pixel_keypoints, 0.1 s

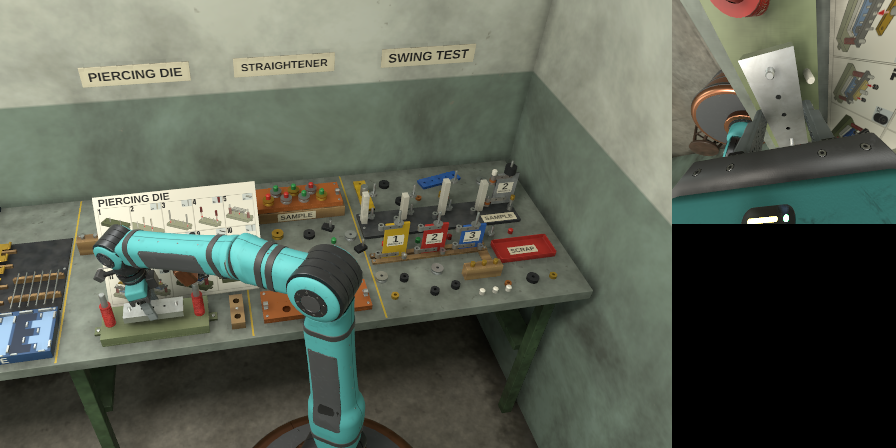R -469 212 1581, 17 71 68, -20 -66 73, 50. Base. Camera 1300, 3 -74 -67

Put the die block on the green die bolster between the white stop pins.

R300583507318641509319614504 B500500500
